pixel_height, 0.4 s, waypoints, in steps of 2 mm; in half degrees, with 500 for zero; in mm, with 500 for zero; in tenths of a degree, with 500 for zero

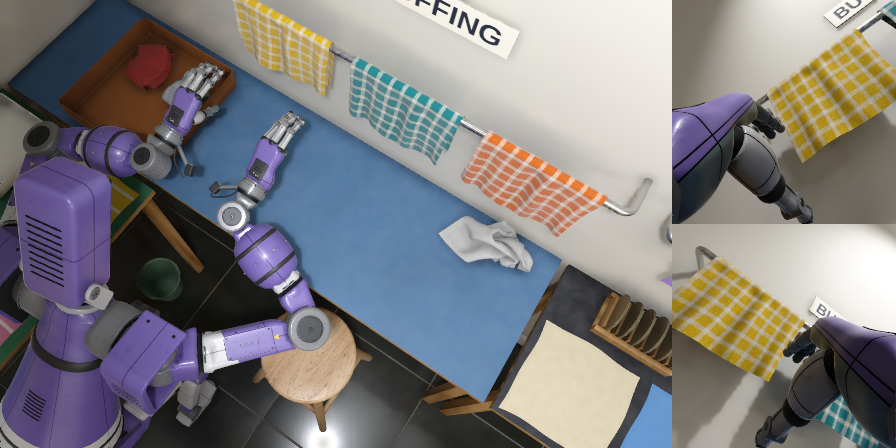R -99 1073 621, 52 38 76, 21 -92 32, 92, tips 15 -7 124, 21 100 126, 4 100 125, -12 101 122. L -269 1074 738, 52 38 76, -21 92 -32, 92, tips 15 7 124, 21 -100 126, 4 -100 125, -13 -101 122. Base. Camera 2126, 1 93 35, 100 -1 0

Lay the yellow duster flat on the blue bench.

R300105541547500469499t500500500i500500500m500500500r500500500 L233066537547500469499t500500500m500500500r500500500 B500500500
